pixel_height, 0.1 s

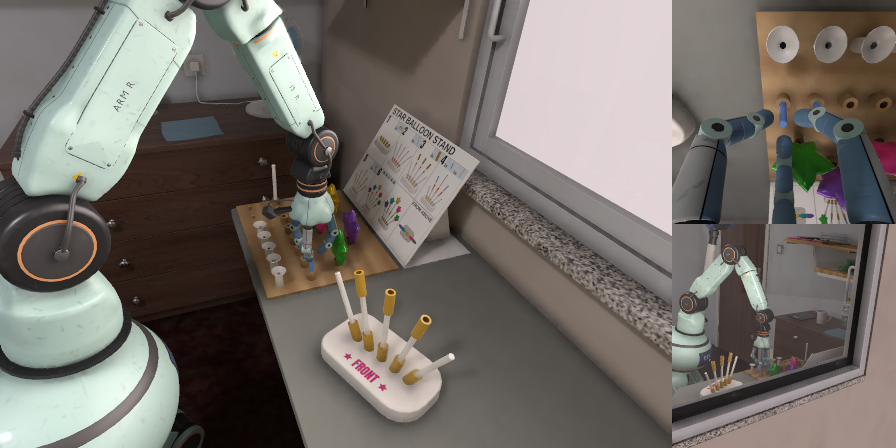R -36 563 737, -1 100 1, 16 0 99, 26, tips 0 -21 147, 18 10 147, -18 11 147. Base. Camera 652, 2 56 83, 100 -3 0

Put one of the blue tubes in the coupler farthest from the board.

R311256069500500499501t500500500i500500500m500500500 B500500500
